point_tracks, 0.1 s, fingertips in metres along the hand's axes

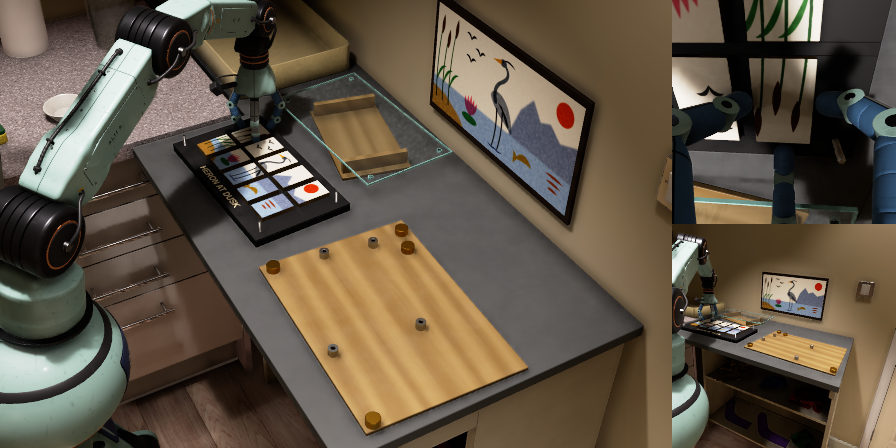R -170 -205 2015, -2 82 57, -3 -57 82, 53, tips 0 -36 147, 31 18 146, -27 15 145. Base. Camera 1171, 0 -77 -64
0: (253.9, 75.8, 1.947)
1: (254.9, 135.3, 1.985)
2: (256.3, 119.0, 2.045)
3 thumb: (0.000, -0.036, 0.147)
4 index: (0.031, 0.018, 0.146)
5 middle: (-0.027, 0.015, 0.145)
base: (0.000, 0.000, 0.000)

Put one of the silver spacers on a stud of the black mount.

0: (253.6, 73.1, 1.940)
1: (254.7, 132.8, 1.979)
2: (256.1, 115.7, 2.039)
4 index: (0.032, 0.018, 0.146)
5 middle: (-0.027, 0.015, 0.146)
